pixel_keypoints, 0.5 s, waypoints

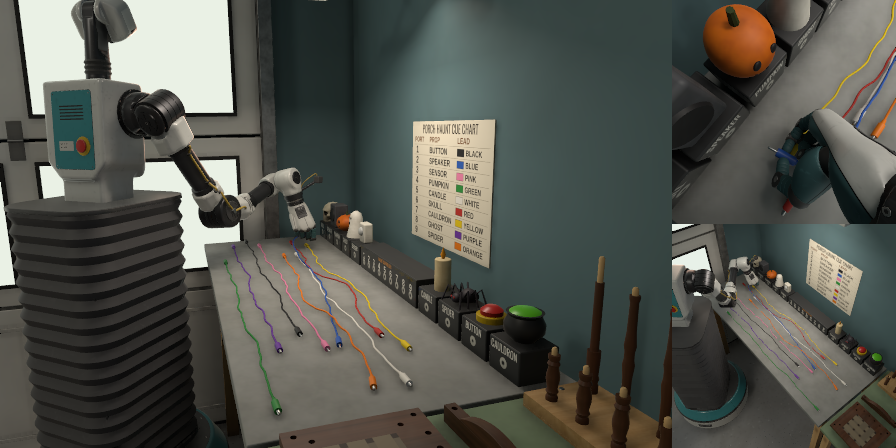R -96 46 1804, 3 68 73, 42 66 -63, 1, tips 18 35 105, 19 57 107, 6 46 63, -10 43 56, -22 42 51. Base. Camera 419, -2 -98 -19

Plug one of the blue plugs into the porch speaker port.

R469489516474521514474524518t500501499i501496498m500500500r500500500l500500500 B500500500
